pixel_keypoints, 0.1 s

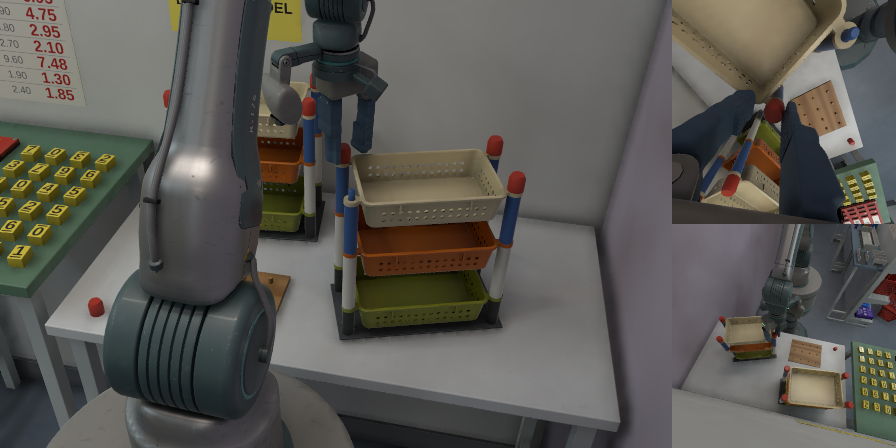R 0 -109 1103, -1 81 59, -84 32 -45, 36. Base. Camera 849, 1 -81 -59

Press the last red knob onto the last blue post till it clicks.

R500285500514386500484400500 B500500500
